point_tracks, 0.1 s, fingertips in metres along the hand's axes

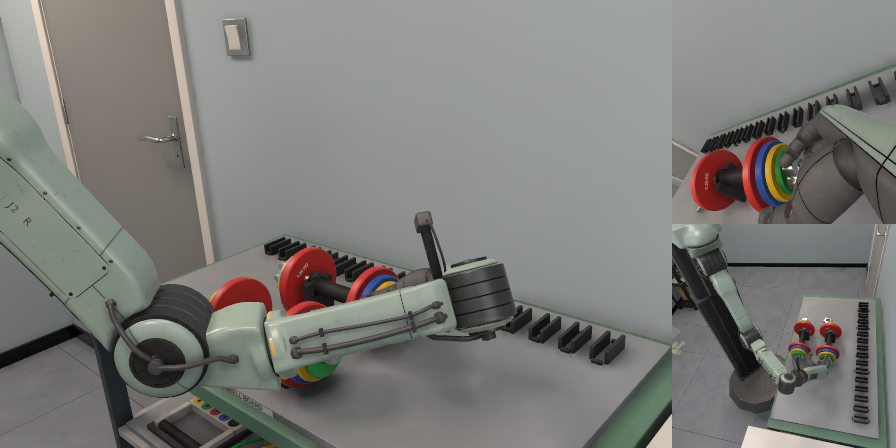R 77 108 962, -69 24 68, 69 -5 72, 36, tips 19 15 149, 21 89 150, 8 52 89, -13 48 80. Base. Camera 554, -8 -94 -33
0: (454.3, 282.1, 0.880)
1: (375.0, 299.1, 0.942)
2: (399.4, 294.1, 0.982)
3 thumb: (0.019, 0.015, 0.149)
4 index: (0.021, 0.089, 0.150)
5 middle: (0.008, 0.052, 0.089)
6 ring: (-0.013, 0.048, 0.080)
base: (0.000, 0.000, 0.000)

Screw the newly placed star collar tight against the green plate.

0: (458.1, 280.0, 0.888)
1: (380.3, 298.9, 0.952)
2: (406.7, 289.9, 0.995)
3 thumb: (0.020, 0.015, 0.149)
4 index: (0.019, 0.099, 0.150)
6 ring: (-0.013, 0.049, 0.079)
